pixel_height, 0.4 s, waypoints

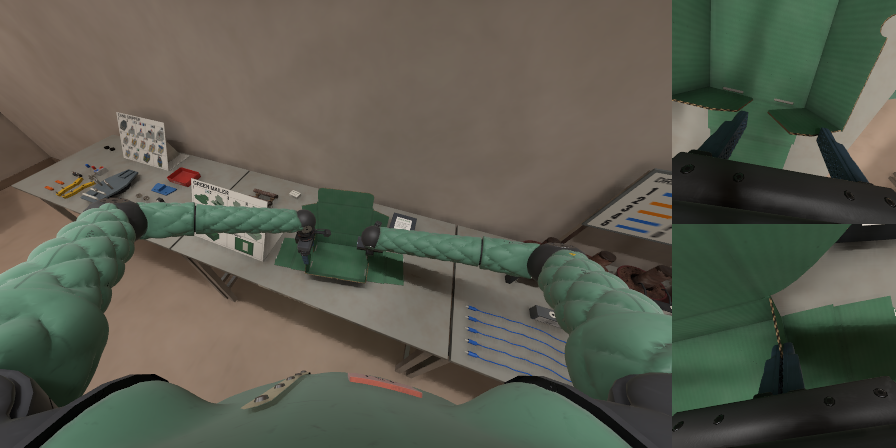R 151 869 566, 6 94 35, 98 0 -17, 2. L -119 837 532, 0 100 -1, -17 -1 -99, 86. Base. Head 0 50. Camera 939, 0 77 64, 100 0 0

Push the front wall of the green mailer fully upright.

R367250065498499501498 L310246087501500499499 B500500500 E500500
